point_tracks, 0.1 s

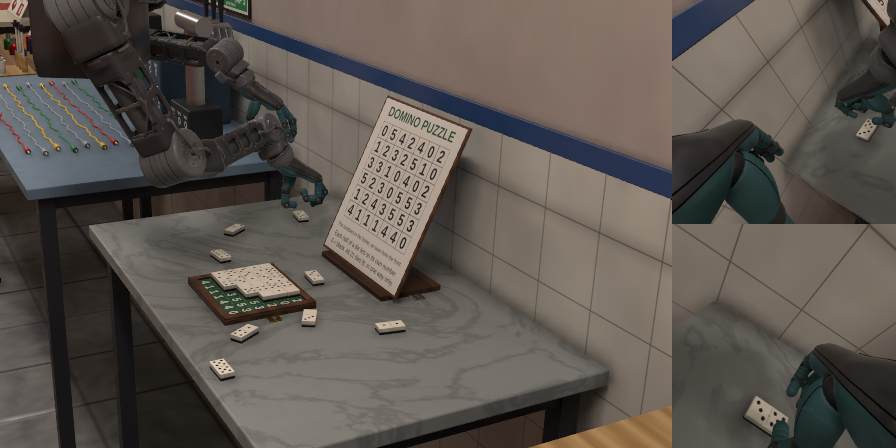R -76 -35 2248, -2 95 33, 95 -9 31, 18, tips 17 24 107, 17 70 107, 7 43 74, -10 40 66. L -170 -217 2372, -2 94 34, -100 -4 5, 96, tips 15 12 123, 21 -106 124, 4 -106 125, -13 -107 122. Camera 755, 2 -94 -34
0: (303.0, 158.9, 2.209)
1: (295.0, 208.9, 2.242)
2: (310.5, 207.5, 2.254)
3: (0.017, 0.024, 0.107)
4: (0.017, 0.070, 0.107)
5: (0.007, 0.043, 0.074)
6: (-0.010, 0.040, 0.066)
10: (266.2, 87.9, 2.331)
11: (243.3, 134.9, 2.375)
12: (289.8, 136.4, 2.369)
13: (0.015, 0.012, 0.123)
14: (0.021, -0.106, 0.124)
15: (0.004, -0.106, 0.125)
16: (-0.013, -0.107, 0.122)

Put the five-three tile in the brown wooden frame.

0: (303.1, 162.3, 2.212)
1: (294.9, 212.1, 2.246)
2: (310.4, 210.7, 2.258)
4: (0.017, 0.071, 0.107)
10: (266.0, 88.0, 2.332)
11: (243.2, 135.0, 2.375)
12: (289.6, 136.5, 2.369)
